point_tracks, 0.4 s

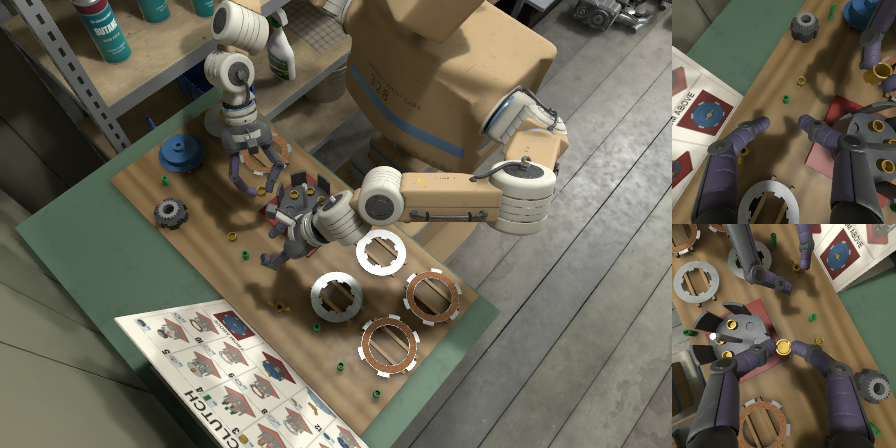R -151 -71 938, 13 81 57, -95 27 -16, 14, tips 0 -16 145, 0 15 146. L -128 41 914, -61 21 76, 24 -87 43, 33, tips 0 25 146, 0 -24 147. Base. Camera 970, 2 -44 -90
0: (244.7, 132.0, 0.869)
1: (267.7, 185.1, 0.941)
2: (251.1, 189.5, 0.935)
3: (0.000, -0.016, 0.145)
4: (0.000, 0.015, 0.146)
10: (303.8, 232.0, 0.822)
11: (273.4, 232.4, 0.925)
12: (265.2, 256.4, 0.902)
13: (0.000, 0.025, 0.146)
14: (0.000, -0.024, 0.147)
base: (0.000, 0.000, 0.000)

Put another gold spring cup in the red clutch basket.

0: (269.4, 141.2, 0.907)
1: (289.9, 190.7, 0.979)
2: (281.0, 194.2, 0.975)
3: (0.000, -0.010, 0.144)
4: (0.000, 0.004, 0.142)
10: (303.6, 231.6, 0.823)
11: (273.3, 232.2, 0.926)
12: (265.1, 256.3, 0.903)
